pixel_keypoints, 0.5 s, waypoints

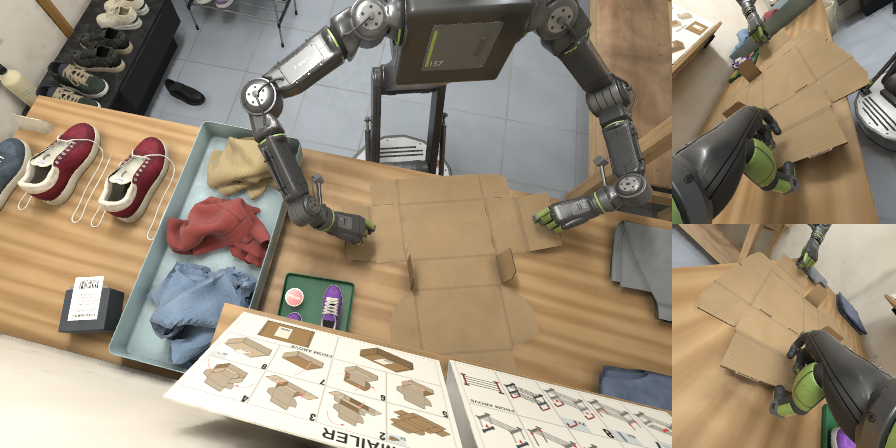R 52 26 1096, 12 36 92, 99 3 -14, 29, tips 16 16 107, 16 76 107, 6 44 74, -10 41 66, -21 39 60. L 612 -11 1102, -8 36 93, 98 -16 15, 29, tips 16 -15 108, 16 -76 107, 6 -43 75, -10 -40 66, -22 -39 60. Base. Camera 1078, -1 -34 -94

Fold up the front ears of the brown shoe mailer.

R525480468522505471535505471t501503498i500500500m500500500r500500500l500500501 L729462467708487470695490471t501497498i500500500m500500500r500500500l500501500 B500500500
